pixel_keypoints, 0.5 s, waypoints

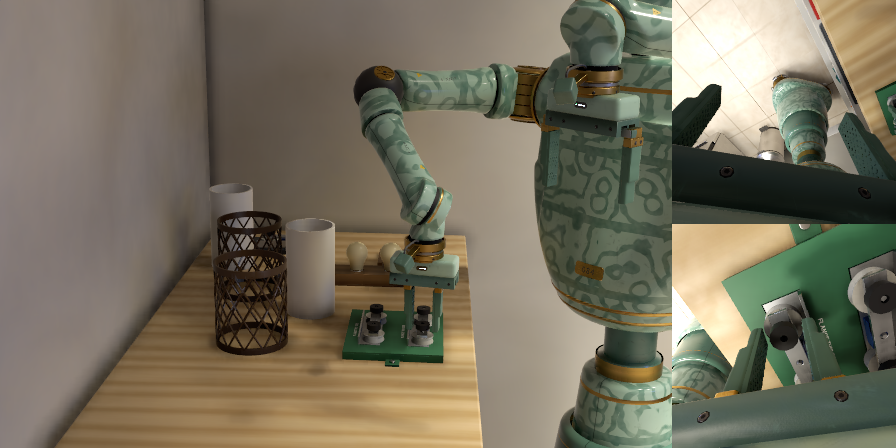R 149 170 1734, 0 96 28, -96 -8 26, 34. L 325 -51 1305, 0 96 28, -64 -21 74, 110. Base. Camera 1593, 0 -96 -28

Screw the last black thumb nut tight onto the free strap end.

R588548500593651495579641505 L754303500 B500500500
